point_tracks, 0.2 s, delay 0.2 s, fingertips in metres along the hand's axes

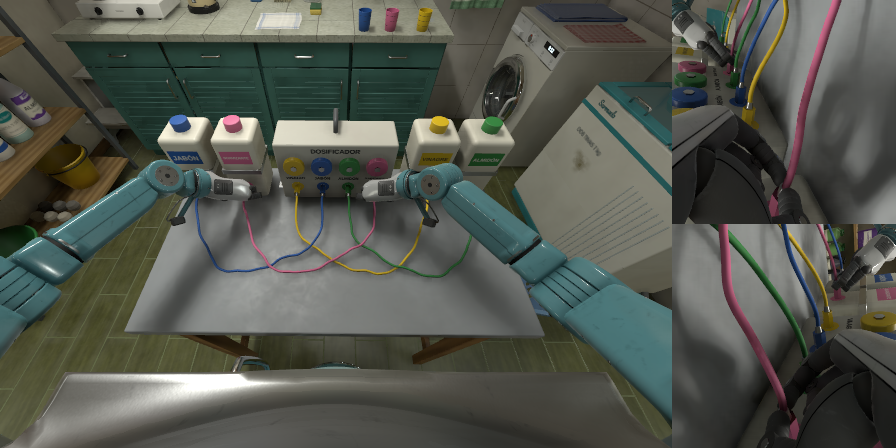R 102 -79 703, 0 -5 100, -100 0 0, 0, tips 20 36 105, 20 55 106, 6 44 65. L -244 -82 704, 1 -5 100, -100 -1 1, 0, tips 19 -35 105, 19 -55 107, 6 -44 64. Base. Head 0 56. Camera 579, 0 -56 -83
0: (379.5, 191.0, 0.583)
1: (375.5, 194.2, 0.703)
2: (368.3, 194.2, 0.703)
3 thumb: (0.020, 0.036, 0.105)
4 index: (0.020, 0.055, 0.106)
5 middle: (0.006, 0.044, 0.065)
10: (228.2, 190.1, 0.584)
11: (243.0, 193.4, 0.704)
12: (250.3, 193.5, 0.704)
13 thumb: (0.019, -0.035, 0.105)
14 index: (0.019, -0.055, 0.107)
15 middle: (0.006, -0.044, 0.064)
base: (0.000, 0.000, 0.000)
head: (0.000, 0.977)

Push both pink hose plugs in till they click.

0: (384.1, 189.6, 0.548)
1: (383.6, 193.4, 0.668)
2: (367.1, 193.2, 0.668)
3 thumb: (0.016, 0.020, 0.107)
4 index: (0.016, 0.072, 0.107)
5 middle: (0.006, 0.043, 0.074)
10: (222.6, 188.5, 0.556)
11: (234.9, 192.3, 0.676)
12: (250.6, 192.3, 0.676)
13 thumb: (0.017, -0.021, 0.107)
14 index: (0.017, -0.072, 0.108)
15 middle: (0.006, -0.044, 0.075)
base: (0.001, 0.000, 0.000)
